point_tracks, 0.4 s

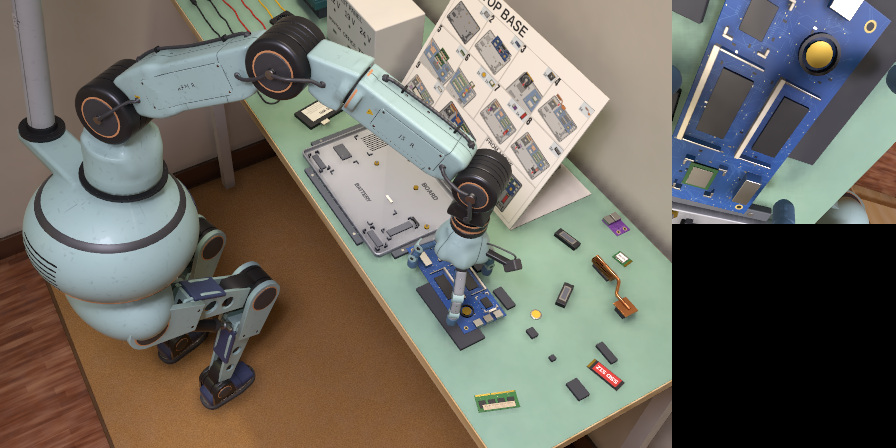R 198 101 1418, -8 66 75, -89 28 -35, 134, tips 0 -75 147, 65 38 147, -65 37 147. Base. Camera 1199, 0 -63 -78
0: (463.4, 236.5, 1.329)
1: (486.5, 268.1, 1.445)
2: (411.3, 295.7, 1.391)
3: (0.000, -0.075, 0.147)
4: (0.065, 0.038, 0.147)
5: (-0.065, 0.037, 0.147)
base: (0.000, 0.000, 0.000)

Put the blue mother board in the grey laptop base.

0: (461.3, 240.1, 1.336)
1: (484.6, 271.3, 1.452)
2: (409.5, 298.9, 1.398)
5: (-0.065, 0.037, 0.146)
